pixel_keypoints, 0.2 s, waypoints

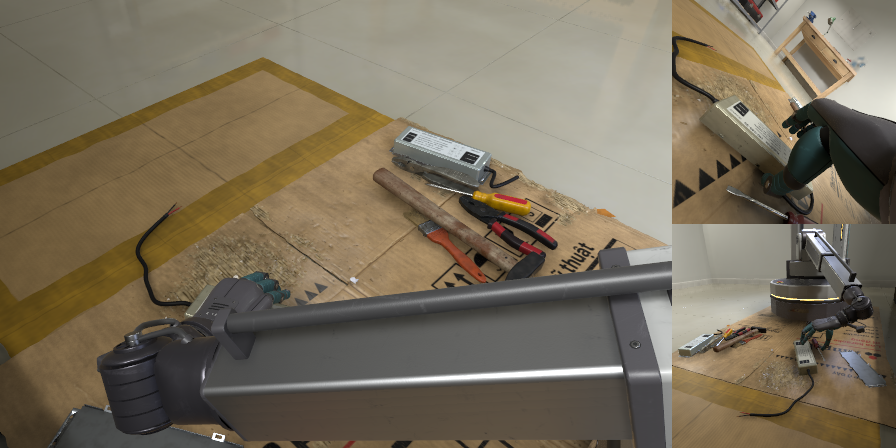R -113 135 705, 24 45 86, 23 -89 40, 75, tips 15 3 122, 21 93 122, 4 93 123, -12 93 120, -28 93 103. Camera 655, 0 -73 -68

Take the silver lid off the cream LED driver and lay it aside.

R390573513403696490432583517t500491500i500507499m500509500r500506500l499506497
